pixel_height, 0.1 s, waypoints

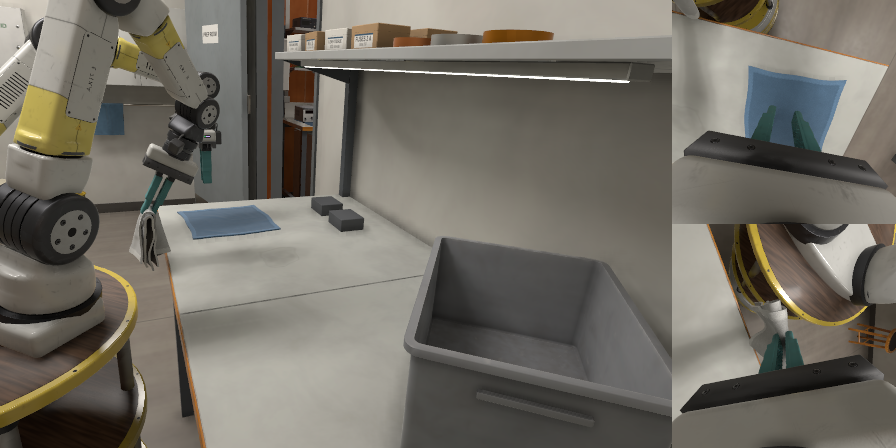R -418 330 975, -42 89 -18, -81 -46 -36, 8. L -367 319 1271, 0 100 0, -39 0 92, 30. Camera 473, 2 33 94, 100 -6 0

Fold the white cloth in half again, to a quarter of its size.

R149217123500500498497 L205177153499501499500
